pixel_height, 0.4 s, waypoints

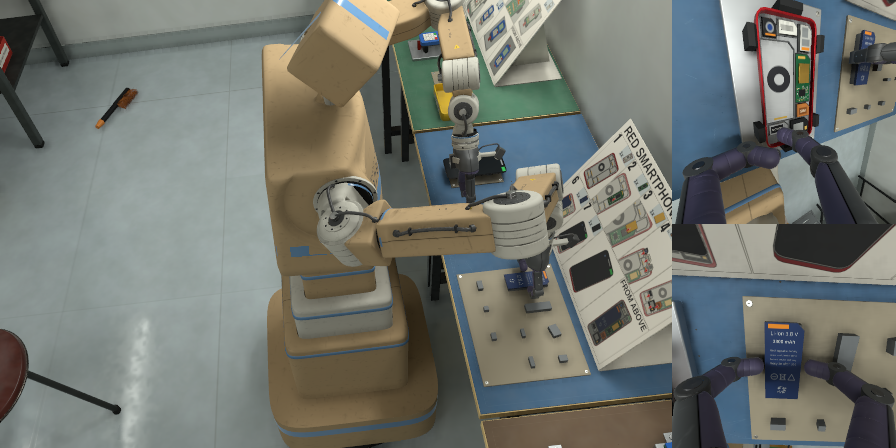R 313 1188 803, 0 100 0, 8 0 -100, 40, tips 0 -29 130, 0 28 131. L 209 1149 987, 5 88 -47, 8 -47 -88, 0, tips 0 0 147, 0 -11 109. Base. Camera 1201, -7 77 64, 100 9 0

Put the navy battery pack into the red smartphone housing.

R526280013500500500490t500503500i500494499 L467207052500500500500t500500500i500500500
